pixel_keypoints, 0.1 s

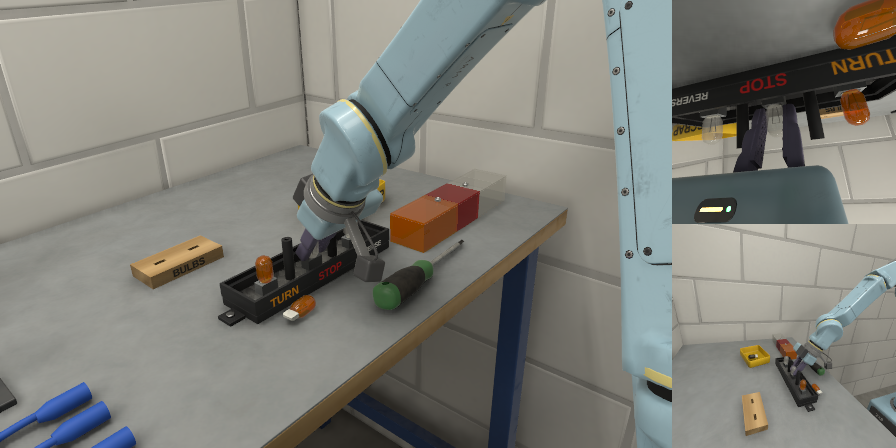R -35 31 674, -34 62 70, -70 34 -63, 18. Camera 352, -5 -91 -42

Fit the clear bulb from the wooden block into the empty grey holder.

R505448503480537499464550507
